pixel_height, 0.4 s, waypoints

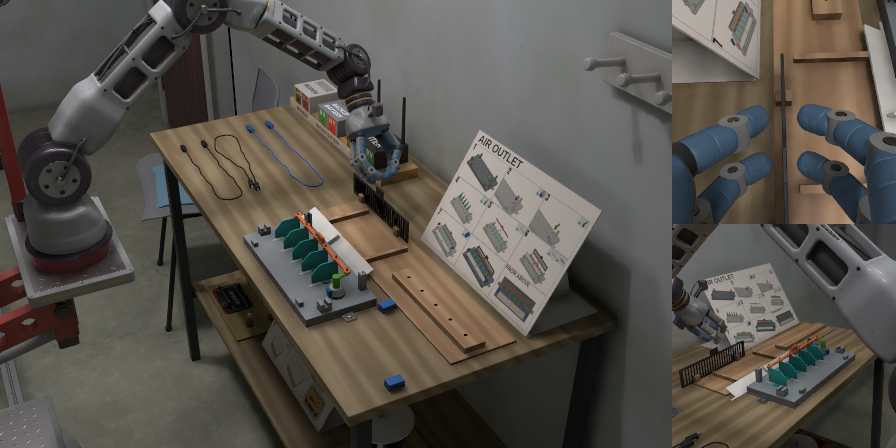R 87 862 1607, 28 76 -58, -90 0 -43, 18, tips 18 -17 147, 18 17 147, -18 17 147, -18 -17 146. Base. Camera 980, -1 52 85, 100 1 0

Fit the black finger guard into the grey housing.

R381183091500500500501t500501500i500500500m500500500r500500500 B500500500
